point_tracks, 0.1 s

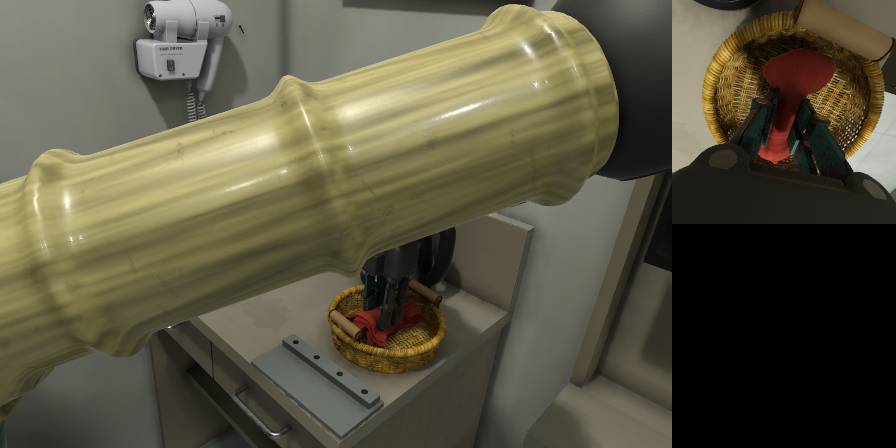R 81 152 832, -6 91 41, 65 34 -67, 24. Base. Camera 528, 5 -91 -42
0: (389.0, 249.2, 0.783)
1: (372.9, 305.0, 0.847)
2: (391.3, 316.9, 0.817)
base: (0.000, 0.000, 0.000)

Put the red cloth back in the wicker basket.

0: (389.1, 249.3, 0.783)
1: (365.1, 299.9, 0.860)
2: (399.9, 322.8, 0.803)
